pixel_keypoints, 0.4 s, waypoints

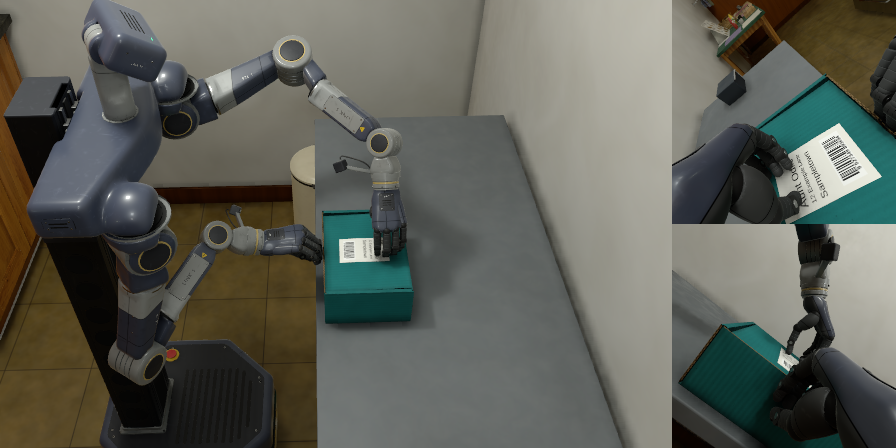R -56 71 1612, 59 53 62, 80 -51 -32, 4, tips 15 37 125, 21 57 125, 4 56 125, -13 58 122, -27 60 109. L 100 48 1580, 0 72 69, -6 -69 72, 25, tips 16 -27 124, 21 -67 125, 5 -67 124, -12 -69 121, -27 -72 109. Base. Camera 2044, 0 -72 -69

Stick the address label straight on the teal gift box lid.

R444505501471549501481540500t500500500i500500500m500503501r500500500l500501500 L542474503539519505541543502t499499500i500500500m500499501r500500500l500500500 B500500500
